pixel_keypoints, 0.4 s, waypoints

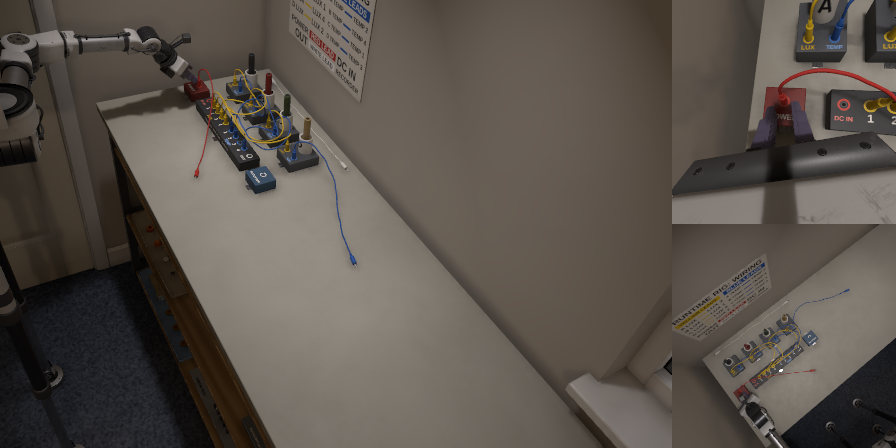R -474 -479 2044, 36 28 89, 71 53 -46, 22. Base. Camera 2047, 10 -72 -69

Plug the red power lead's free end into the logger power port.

R330248463343280465351288465
